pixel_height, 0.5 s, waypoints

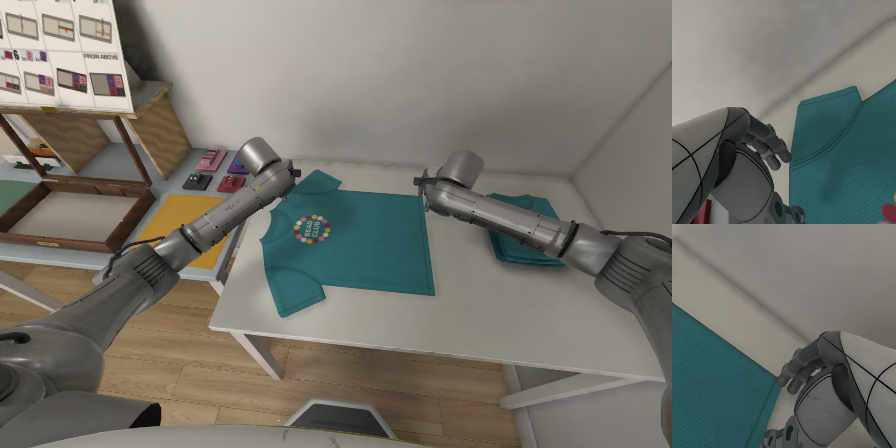R 272 597 585, 0 100 1, 10 -1 100, 49, tips 13 18 134, 25 83 135, 6 84 135, -11 84 131. L -154 596 627, 0 100 1, -10 1 -100, 50, tips 13 -18 134, 25 -84 135, 6 -84 135, -11 -85 131. Base. Head 6 50. Camera 660, 0 77 63, 100 0 0

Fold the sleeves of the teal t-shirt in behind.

R417209017503500500501t500500500i500500500m500500500r500500500 L287198018503500499499t500500500i500500500m500500500r500500500
